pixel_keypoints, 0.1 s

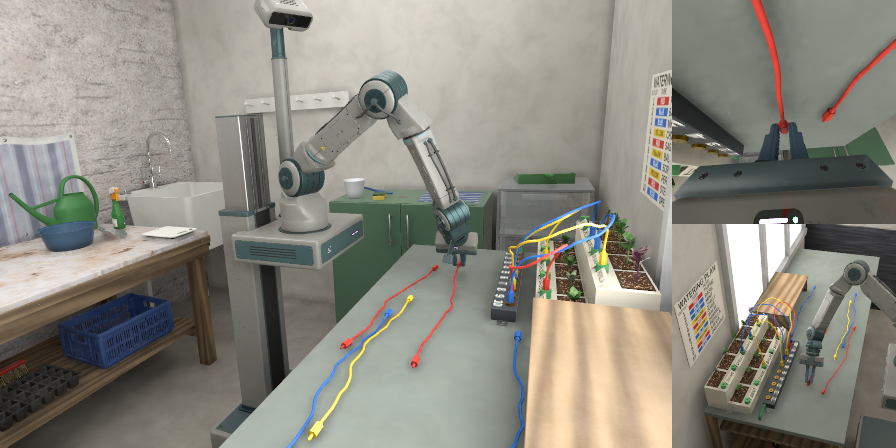R 366 111 1300, 28 61 74, -92 -4 39, 13. Base. Camera 472, -6 -97 -23

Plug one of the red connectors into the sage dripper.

R623494496627537493619537488 B500500500
